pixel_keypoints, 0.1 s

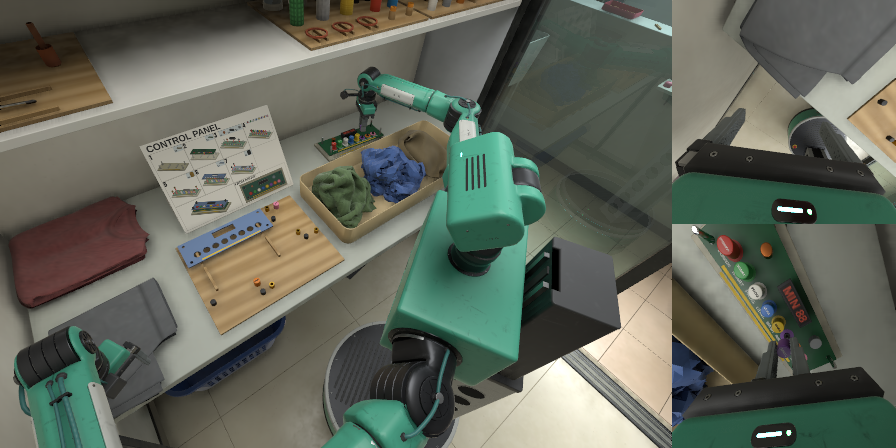R 112 -413 1377, -6 62 78, -23 -77 59, 19. L -424 326 641, -7 61 79, 40 -70 59, 110. Base. Camera 1752, 6 -62 -78

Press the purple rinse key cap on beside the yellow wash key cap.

R530320514526360517525356509 L254721500310698500258796500 B500500500
